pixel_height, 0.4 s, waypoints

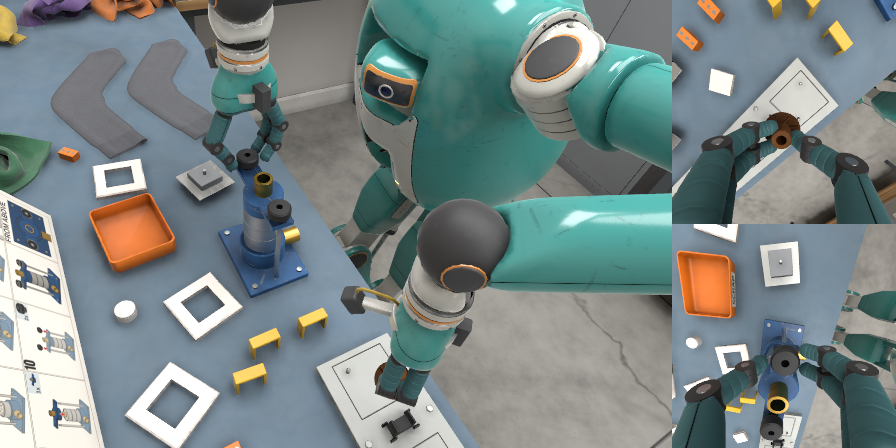R -74 454 518, 0 100 1, 74 -1 67, 33, tips 0 -26 145, 12 25 146, -12 24 146. L 135 508 230, 0 100 0, 30 -1 95, 11, tips 0 14 145, 12 -15 146, -12 -14 146. Base. Camera 629, 9 75 66, 99 -12 0

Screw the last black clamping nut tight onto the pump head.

R246153176499397500493t500504500i500495500m500497500 L398369122500500500489t500484493i500513495m500511496 B500500500
